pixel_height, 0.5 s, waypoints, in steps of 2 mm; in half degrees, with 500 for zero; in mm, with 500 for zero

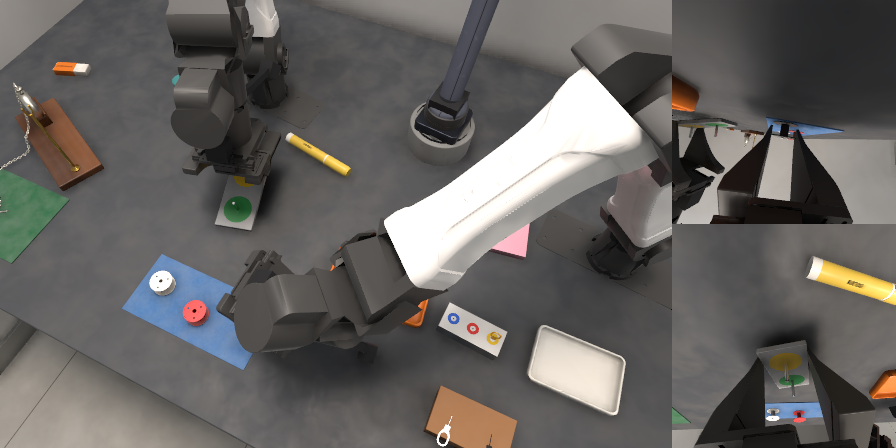R -139 556 426, -4 98 -20, 98 0 -19, 56. L -103 568 193, -70 62 35, -44 0 -90, 29. Camera 1385, -1 86 50, 100 1 0

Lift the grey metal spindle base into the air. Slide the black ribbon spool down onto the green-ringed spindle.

R243158428487500503490 L260315409500500500499
